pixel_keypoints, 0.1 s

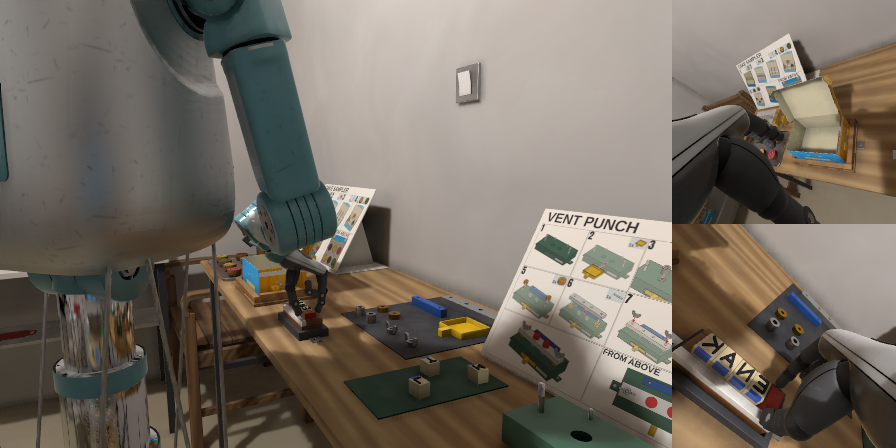R -57 177 1004, 3 99 14, 92 -8 38, 17, tips 15 24 124, 17 68 125, 6 45 63. L -275 -116 1076, 2 99 14, -36 14 -92, 96, tips 15 12 123, 21 -106 124, 4 -106 125. Base. Camera 370, -2 -99 -14

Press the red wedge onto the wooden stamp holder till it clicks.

R468524493459610491480606495t500493500i499508500m500499505 L375341500 B500500500
